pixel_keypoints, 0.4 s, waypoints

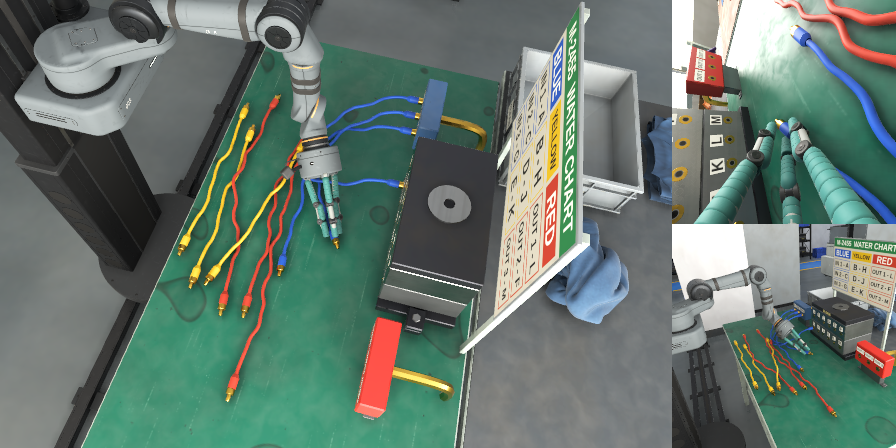R -7 16 1198, 19 97 14, -93 14 33, 22. Base. Camera 1081, 6 -48 -88

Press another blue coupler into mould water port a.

R487437502503508504491511501 B500500500
